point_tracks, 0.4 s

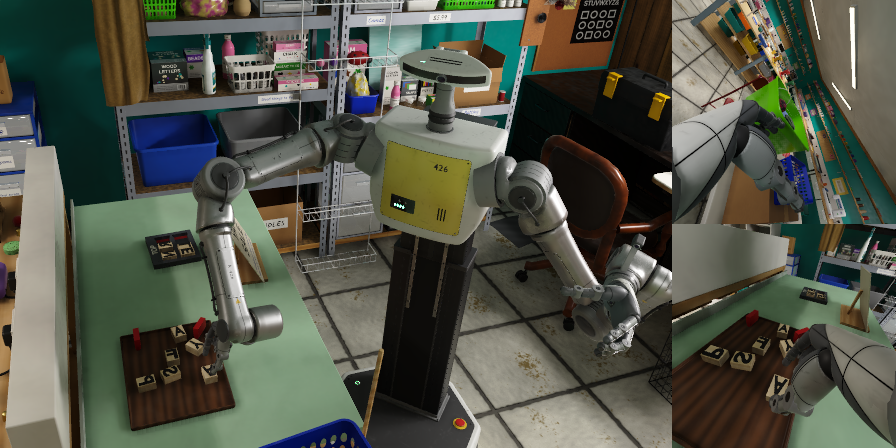R -308 332 1572, -44 84 33, -39 -51 77, 33, tips 13 17 134, 16 84 136, 7 47 80, -11 44 71. L 454 164 1162, -91 5 -40, -32 -71 63, 104, tips 9 10 133, 25 -112 135, 6 -113 135, -11 -113 131. Base. Camera 1199, 6 -84 -53
0: (227.6, 320.5, 1.532)
1: (211.4, 366.4, 1.552)
2: (206.2, 351.9, 1.592)
3: (0.013, 0.017, 0.134)
4: (0.016, 0.084, 0.136)
5: (0.007, 0.047, 0.080)
6: (-0.011, 0.044, 0.071)
10: (634.9, 306.6, 1.210)
11: (567.9, 287.1, 1.201)
12: (606.6, 341.8, 1.123)
13: (0.009, 0.010, 0.133)
14: (0.025, -0.112, 0.135)
15: (0.006, -0.113, 0.135)
16: (-0.011, -0.113, 0.131)
base: (0.000, 0.000, 0.000)

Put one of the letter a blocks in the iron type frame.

0: (227.0, 321.7, 1.535)
1: (210.8, 367.5, 1.554)
2: (205.6, 353.0, 1.595)
3: (0.013, 0.016, 0.134)
4: (0.016, 0.084, 0.135)
10: (634.9, 306.6, 1.210)
11: (567.9, 287.1, 1.201)
12: (606.7, 341.7, 1.123)
